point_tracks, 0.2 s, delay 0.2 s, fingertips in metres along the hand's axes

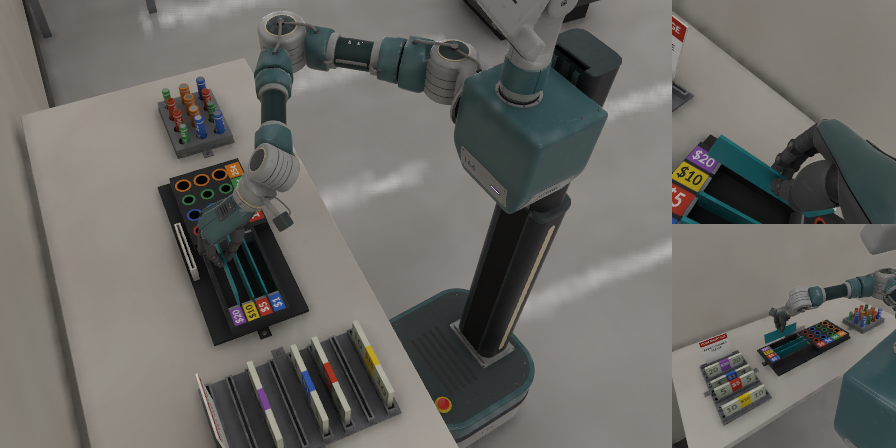R -215 63 1278, -8 64 76, -92 25 -31, 0, tips 15 40 124, 23 55 126, 7 55 125, -10 43 56, -22 42 51. Base. Camera 1179, 1 -61 -79
0: (219.6, 215.6, 1.187)
1: (227.6, 254.8, 1.281)
2: (217.5, 257.6, 1.275)
3 thumb: (0.015, 0.040, 0.124)
4 index: (0.023, 0.055, 0.126)
5 middle: (0.007, 0.055, 0.125)
6 ring: (-0.010, 0.043, 0.056)
7 little: (-0.022, 0.042, 0.051)
base: (0.000, 0.000, 0.000)

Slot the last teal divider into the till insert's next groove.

0: (219.7, 215.4, 1.216)
1: (227.9, 253.2, 1.312)
2: (217.7, 256.0, 1.306)
3 thumb: (0.017, 0.054, 0.119)
4 index: (0.022, 0.048, 0.123)
5 middle: (0.005, 0.049, 0.123)
6 ring: (-0.011, 0.044, 0.055)
7 little: (-0.021, 0.041, 0.051)
